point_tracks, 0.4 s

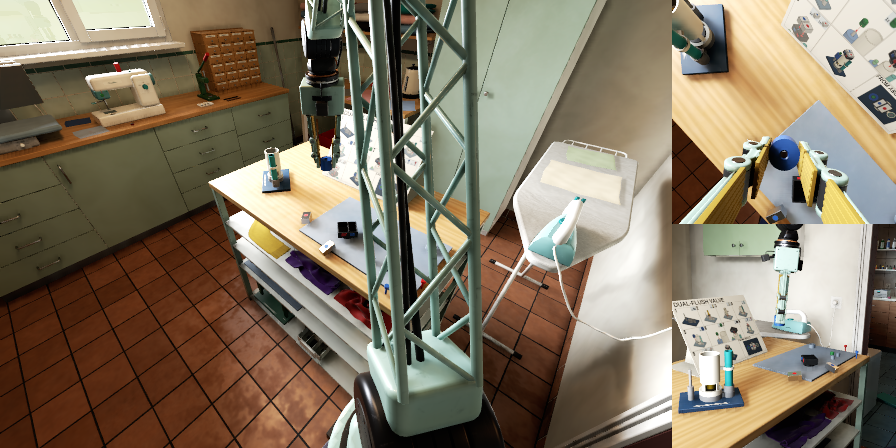R -33 -215 917, 2 72 69, 100 2 -4, 38. Camera 642, 0 -77 -64
0: (323.5, 123.2, 0.834)
1: (316.4, 158.2, 0.918)
2: (333.8, 158.4, 0.916)

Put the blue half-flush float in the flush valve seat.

0: (303.4, 111.8, 0.889)
1: (299.1, 145.6, 0.973)
2: (313.0, 145.5, 0.974)
